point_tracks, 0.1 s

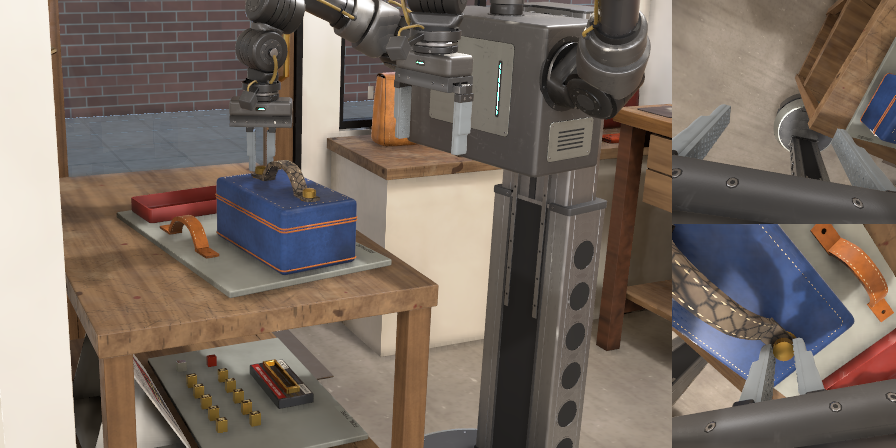R -137 -110 1788, -2 95 30, -100 -2 -3, 21. L 133 -123 1381, -2 95 30, -59 -26 77, 110. Base. Camera 586, 2 -95 -30
0: (260.3, 98.1, 1.752)
1: (271.4, 163.3, 1.788)
2: (249.0, 163.0, 1.787)
10: (433.5, 50.9, 1.345)
11: (399.5, 128.0, 1.431)
12: (460.5, 145.3, 1.331)
base: (0.000, 0.000, 0.000)

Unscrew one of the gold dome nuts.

0: (260.2, 98.2, 1.752)
1: (268.4, 162.7, 1.793)
2: (251.8, 163.7, 1.783)
10: (433.5, 51.0, 1.345)
11: (399.6, 128.0, 1.431)
12: (460.6, 145.3, 1.331)
